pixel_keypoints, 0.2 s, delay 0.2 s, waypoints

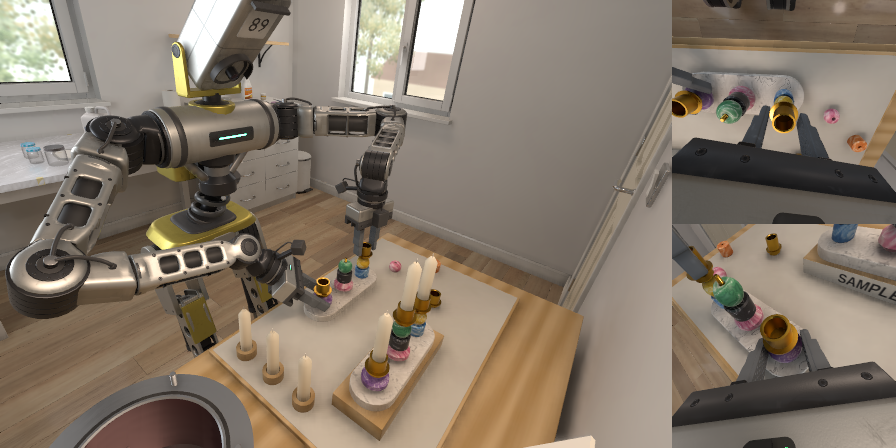R -32 163 761, 73 52 44, 17 48 -86, 45. L 71 57 838, -7 88 47, 77 -25 58, 39. Base. Camera 1372, 7 -88 -47

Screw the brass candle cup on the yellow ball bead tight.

R441571499483596494487620506 L534467500527524510529543489 B500500500
